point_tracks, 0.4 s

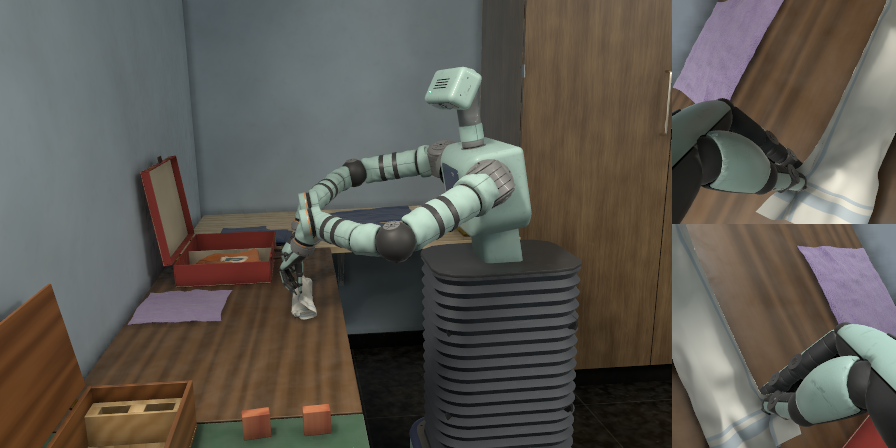R -115 139 1822, 24 92 30, -86 35 -37, 0, tips 12 36 104, 19 42 105, 4 40 105. L -105 178 1652, 24 96 16, 91 -17 -37, 0, tips 12 -35 106, 17 -43 106, 3 -40 105. Base. Camera 625, -3 -97 -23
0: (286.1, 232.8, 1.786)
1: (299.6, 268.2, 1.826)
2: (293.7, 270.7, 1.818)
3: (0.012, 0.036, 0.104)
4: (0.019, 0.042, 0.105)
5: (0.004, 0.040, 0.105)
10: (285.4, 246.4, 1.633)
11: (299.9, 287.8, 1.648)
12: (293.4, 288.7, 1.656)
13: (0.012, -0.035, 0.106)
14: (0.017, -0.043, 0.106)
15: (0.003, -0.040, 0.105)
base: (0.000, 0.000, 0.000)

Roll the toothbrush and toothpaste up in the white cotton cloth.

0: (277.5, 240.8, 1.782)
1: (295.1, 273.6, 1.828)
2: (289.5, 276.8, 1.821)
3: (0.014, 0.053, 0.097)
4: (0.016, 0.028, 0.099)
5: (0.004, 0.035, 0.102)
10: (276.2, 253.9, 1.643)
11: (294.8, 293.9, 1.651)
12: (288.6, 295.6, 1.659)
13: (0.015, -0.057, 0.097)
14: (0.016, -0.027, 0.099)
15: (0.004, -0.034, 0.102)
